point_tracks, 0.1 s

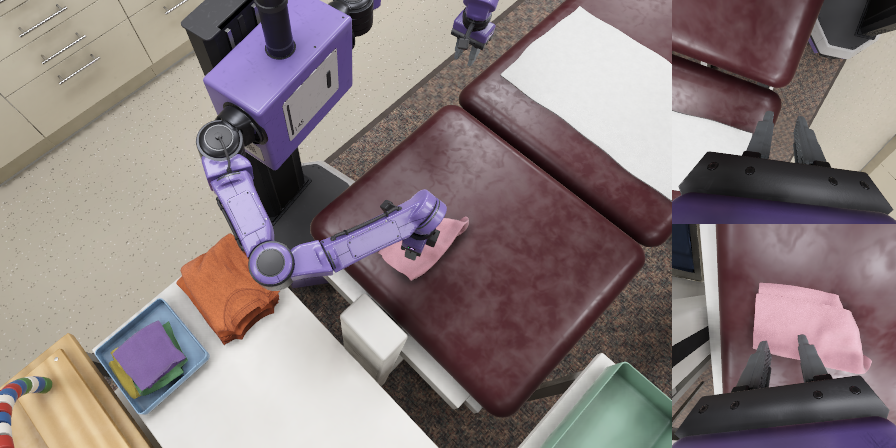R 195 57 1250, 4 40 92, 41 -84 35, 39. L 352 -456 1362, 4 40 92, -80 -54 27, 30. Base. Camera 2024, -4 -40 -92
0: (418.6, 227.1, 1.140)
1: (409.0, 256.2, 1.239)
2: (417.5, 235.9, 1.260)
10: (474.0, 21.8, 1.252)
11: (456.5, 51.3, 1.369)
12: (472.6, 59.7, 1.356)
base: (0.000, 0.000, 0.000)

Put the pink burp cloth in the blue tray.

0: (410.1, 231.1, 1.137)
1: (398.8, 258.6, 1.238)
2: (411.6, 240.3, 1.256)
